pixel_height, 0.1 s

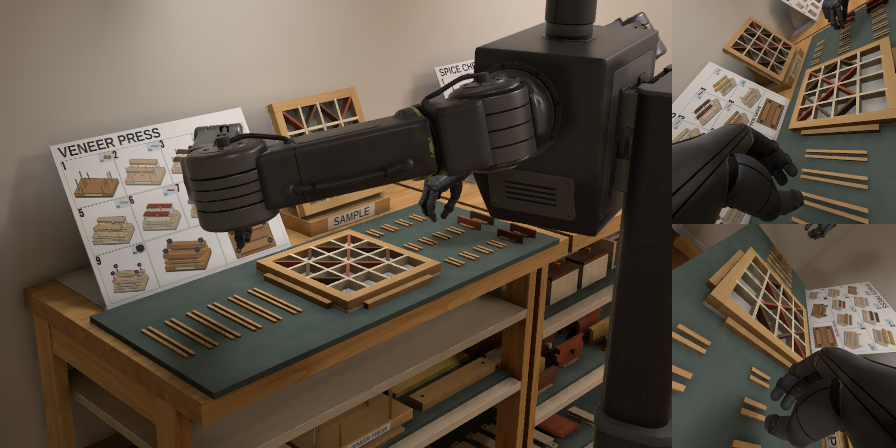R 204 631 1744, -12 98 18, -92 -5 -38, 12, tips 13 27 104, 20 52 105, 5 51 105, -8 33 56, -18 33 51. L -150 541 1382, 0 100 0, -2 0 -100, 13, tips 13 -27 105, 20 -52 106, 5 -52 105, -8 -34 56, -18 -33 50. Base. Camera 705, 0 35 94, 100 0 0

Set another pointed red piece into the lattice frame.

R452208069495483500501t500500500i500500500m500500500r500500500l500500500 L241237164500500500501t500500500i500500500m500500500r500500500l500500500 B500500500
